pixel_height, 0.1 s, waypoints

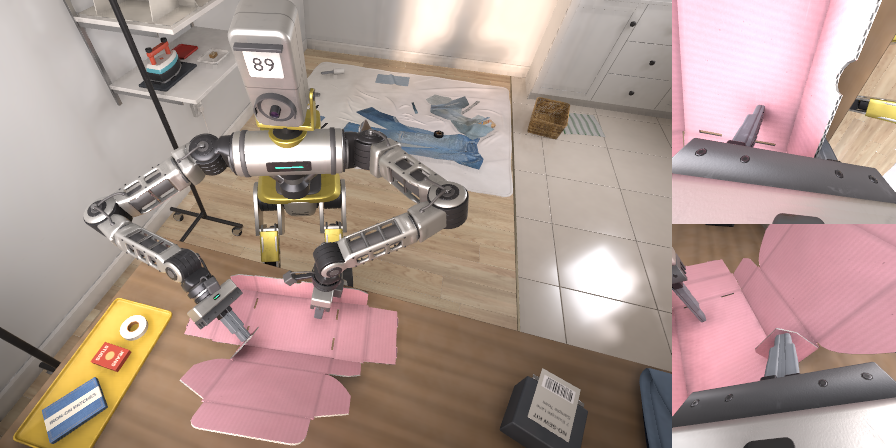R -214 779 329, 63 56 -54, -49 -26 -83, 0. L -42 835 437, -13 99 2, 14 0 99, 53. Base. Camera 850, 0 76 65, 100 0 0

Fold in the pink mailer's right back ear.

R243330076508503501501 L320305000505500499501 B499500500
